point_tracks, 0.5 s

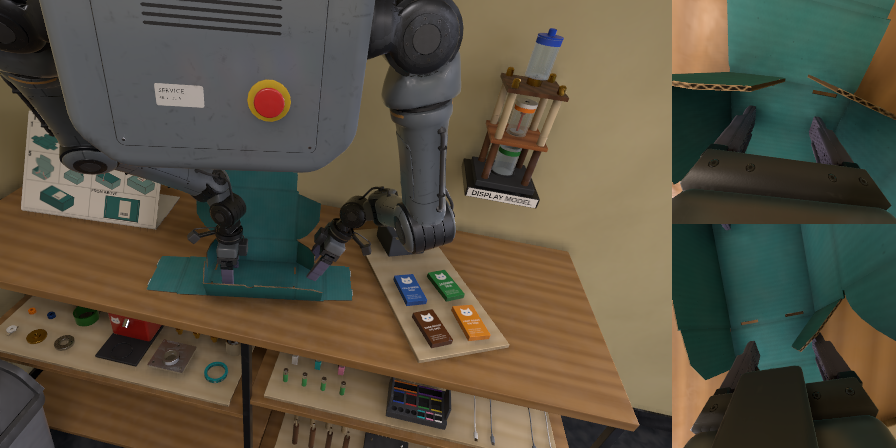R -63 113 1213, -54 69 47, -3 -58 82, 76. L -286 136 1195, -11 82 57, -4 -57 82, 76. Base. Camera 836, 10 -82 -57
0: (336.0, 234.5, 1.156)
1: (312.1, 276.0, 1.173)
2: (312.5, 253.1, 1.252)
10: (228.3, 237.8, 1.127)
11: (232.4, 261.6, 1.234)
12: (226.8, 285.1, 1.156)
base: (0.000, 0.000, 0.000)

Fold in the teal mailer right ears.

0: (312.8, 237.5, 1.148)
1: (289.1, 279.3, 1.165)
2: (290.8, 256.2, 1.243)
10: (228.7, 241.0, 1.132)
11: (233.0, 264.4, 1.240)
12: (227.5, 288.1, 1.162)
